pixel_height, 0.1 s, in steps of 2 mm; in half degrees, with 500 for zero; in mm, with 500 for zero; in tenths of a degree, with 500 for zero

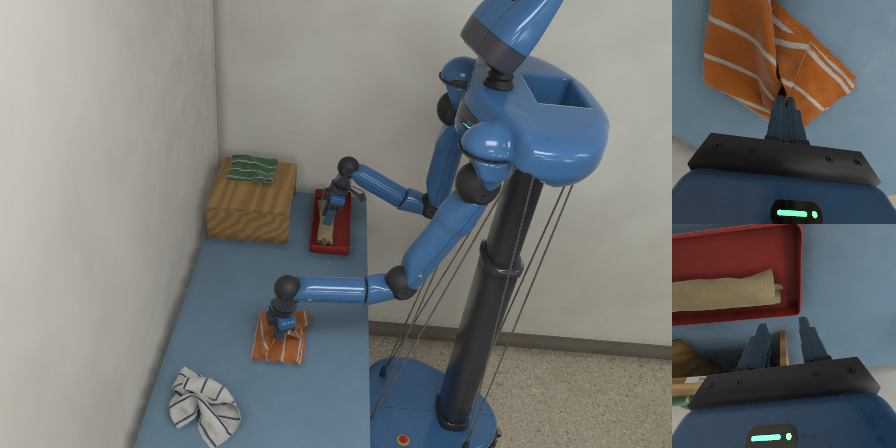R 75 1262 1765, -26 97 0, 6 2 -100, 42. L -57 1349 1268, -9 98 16, 40 18 -90, 2. Base. Camera 2245, 5 59 81, 100 -9 0

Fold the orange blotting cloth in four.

R326217491 L276334450505513504499 B500500500
